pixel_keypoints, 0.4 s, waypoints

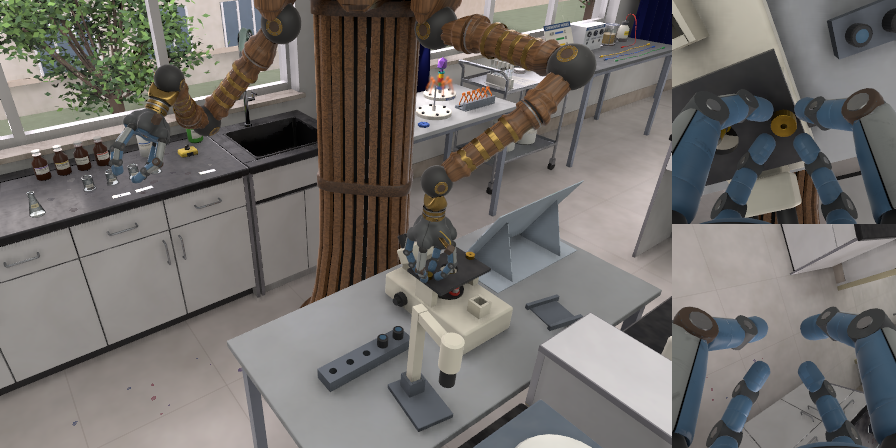R -557 -137 1402, -34 93 -15, -91 -29 30, 50, tips 0 -35 179, 35 0 179, 0 35 179, -35 0 179. L 260 134 1471, 2 86 52, -51 45 -73, 35, tips 0 28 179, 27 -1 179, -1 -27 178, -28 0 179. Base. Camera 1073, -2 -85 -52

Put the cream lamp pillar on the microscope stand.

R311362500303427501284418499t500500500i500500500m500500500r500500501 L597493478591562460593543481t500513500i513501500m501486501r487500500 B500500500
